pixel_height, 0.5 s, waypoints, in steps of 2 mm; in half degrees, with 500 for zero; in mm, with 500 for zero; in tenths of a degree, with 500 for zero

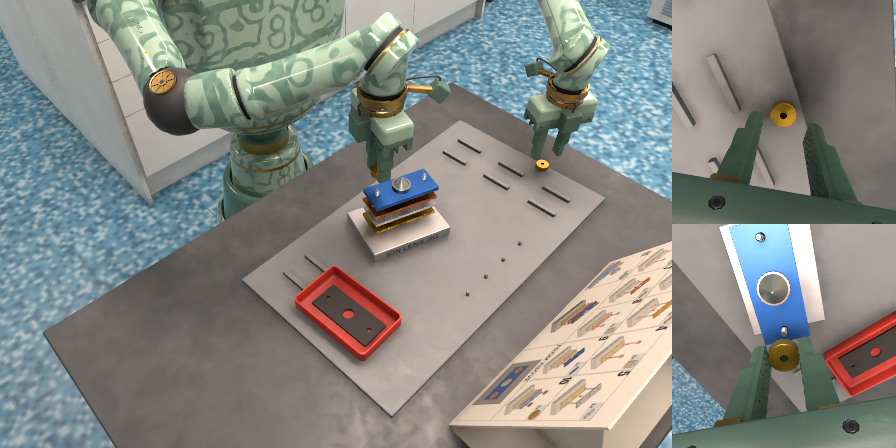R 53 613 668, 0 100 1, 40 1 -92, 24. L 385 730 837, 0 100 0, 97 -1 23, 35. Base. Camera 1668, -2 74 67, 100 2 0

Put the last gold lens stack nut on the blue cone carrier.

R377181513500476500495 L546149469 B500500500
